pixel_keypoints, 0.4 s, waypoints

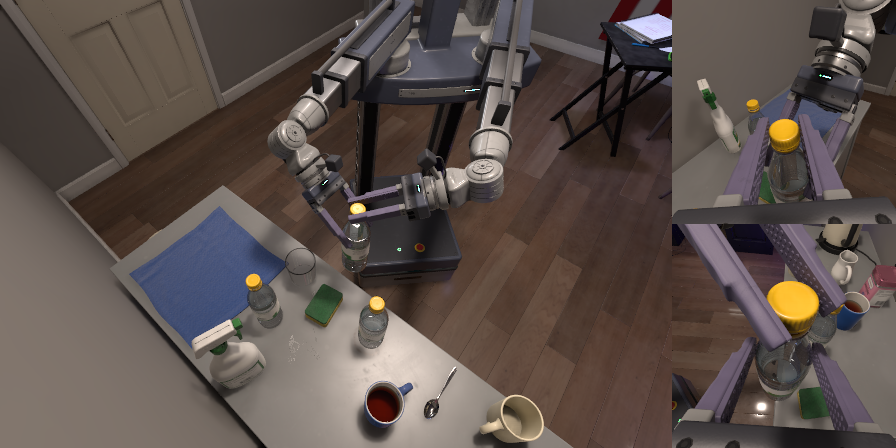R 45 17 730, 60 77 23, -65 63 -42, 59. L 37 -27 668, -94 20 28, 0 -81 58, 31. Camera 868, -2 -58 -81

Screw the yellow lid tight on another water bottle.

R486444500529495497509526502 L579480469521464498514490506
